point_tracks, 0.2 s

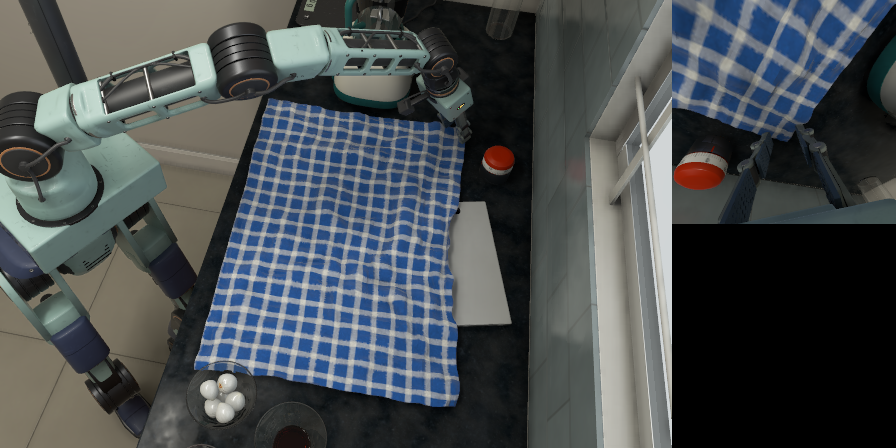R 256 -208 1347, 31 32 90, -57 -70 44, 42. Camera 1029, 3 -56 -83
0: (446.2, 98.3, 1.239)
1: (463.9, 135.3, 1.333)
2: (445.2, 117.0, 1.360)

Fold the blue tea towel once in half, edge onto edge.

0: (447.0, 100.3, 1.246)
1: (464.6, 136.9, 1.340)
2: (446.0, 118.7, 1.367)
